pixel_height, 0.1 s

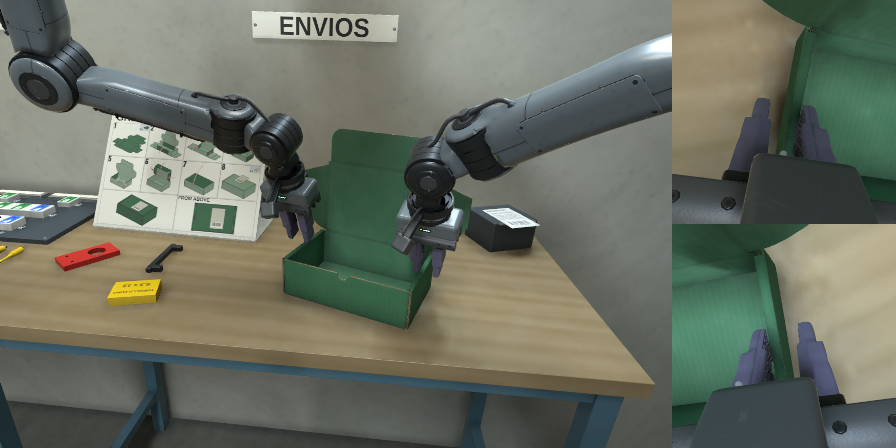R 171 346 660, 15 93 35, 90 2 -43, 24. L -59 337 769, 16 93 34, 90 0 -43, 24. Base. Camera 435, 1 38 92, 100 -3 0

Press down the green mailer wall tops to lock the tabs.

R427268080499500499501 L298232095 B500500500
